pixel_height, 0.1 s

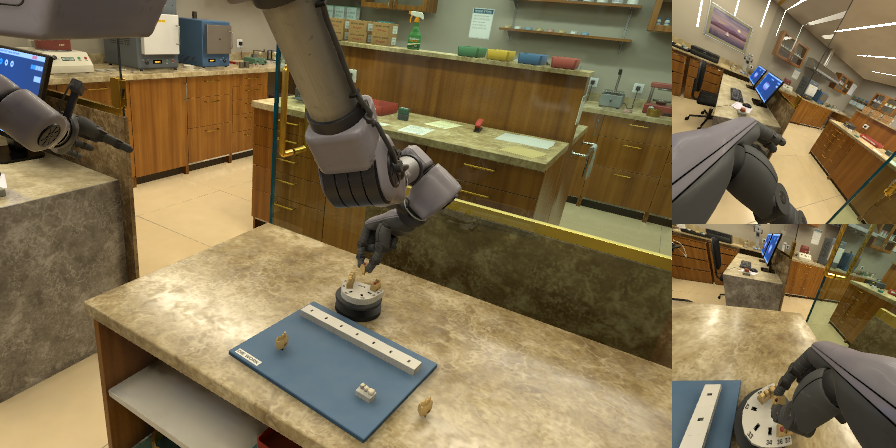R 107 472 923, -26 94 -23, -44 10 89, 2, tips 14 33 124, 21 56 125, 5 45 63, -12 43 56, -28 40 51. L -429 270 975, 54 47 70, 78 3 -63, 96, tips 15 12 123, 26 -105 124, 5 -106 125, -16 -106 122, -40 -102 103. Base. Camera 580, 3 39 92, 100 -9 0

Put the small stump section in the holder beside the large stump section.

R368271096500502499498t504515495i499487495m500500501r500500500l500500500 L109140310 B500500500
